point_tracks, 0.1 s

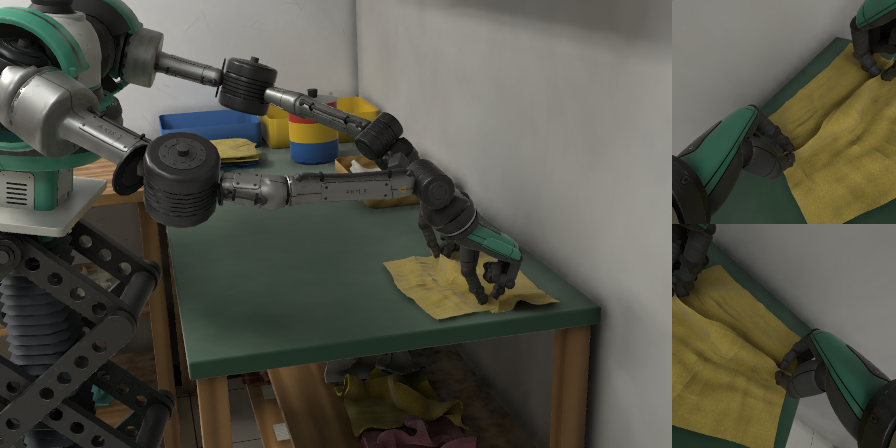R 223 108 1315, 2 94 35, 94 -14 31, 0, tips 16 42 122, 16 58 123, 7 44 65, -10 41 58, -21 40 53. L 184 43 1482, 5 96 27, -100 6 -3, 1, tips 15 -32 123, 20 -46 124, 4 -51 124, -13 -47 122, -28 -49 109. Base. Camera 533, -4 -95 -31
0: (489.0, 220.3, 1.272)
1: (479.6, 297.4, 1.312)
2: (491.6, 295.2, 1.318)
3: (0.016, 0.042, 0.122)
4: (0.016, 0.058, 0.123)
5: (0.007, 0.044, 0.065)
6: (-0.010, 0.041, 0.058)
7: (-0.021, 0.040, 0.053)
10: (444.4, 178.6, 1.450)
11: (439.1, 249.3, 1.482)
12: (451.9, 248.5, 1.482)
13: (0.015, -0.032, 0.123)
14: (0.020, -0.046, 0.124)
15: (0.004, -0.051, 0.124)
16: (-0.013, -0.047, 0.122)
17: (-0.028, -0.049, 0.109)
base: (0.000, 0.000, 0.000)

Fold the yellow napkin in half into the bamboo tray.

0: (488.9, 223.3, 1.273)
1: (479.2, 300.4, 1.312)
2: (491.2, 298.2, 1.319)
3: (0.016, 0.045, 0.121)
4: (0.016, 0.055, 0.122)
5: (0.007, 0.045, 0.063)
6: (-0.011, 0.042, 0.056)
7: (-0.021, 0.041, 0.052)
10: (444.8, 179.1, 1.450)
11: (439.7, 249.7, 1.482)
12: (452.0, 249.0, 1.482)
13: (0.016, -0.040, 0.121)
14: (0.020, -0.042, 0.123)
15: (0.004, -0.052, 0.124)
17: (-0.028, -0.050, 0.109)
